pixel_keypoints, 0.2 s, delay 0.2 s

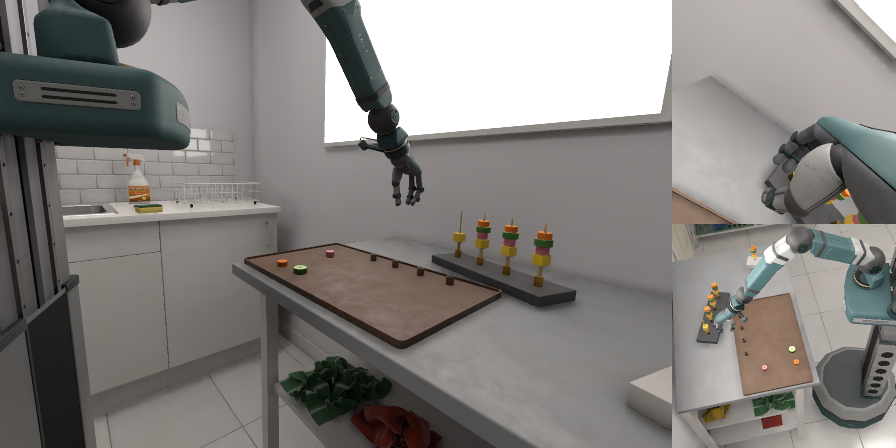R 192 -66 882, -5 97 22, 84 -8 54, 30, tips 15 24 124, 24 69 126, 6 70 125. Base. Camera 257, 2 -99 -16

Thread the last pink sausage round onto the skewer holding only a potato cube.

R535416522527481510540479523t500500500i500500500m500500500 B500500500
